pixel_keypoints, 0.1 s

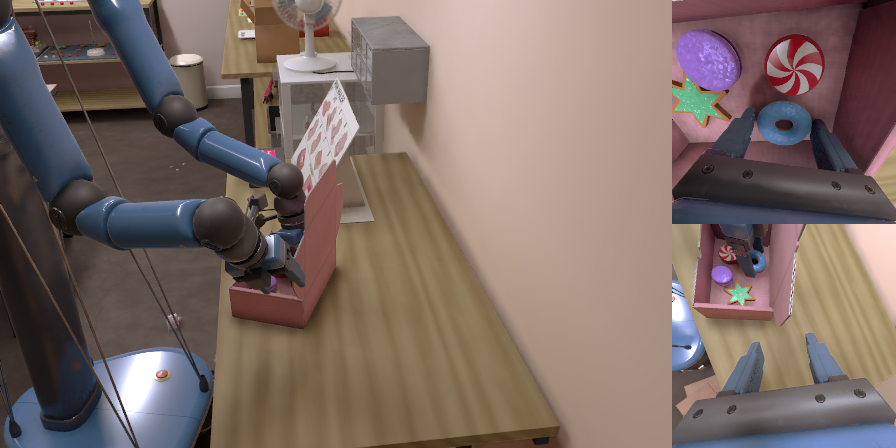R -94 100 1098, 34 45 82, 94 -21 -27, 56. L -64 111 1400, 18 90 39, 51 -43 74, 73. Base. Camera 1569, -1 -87 -50

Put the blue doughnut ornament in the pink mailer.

R418555499432592504471587498 L459500500482557502458589498 B500500500
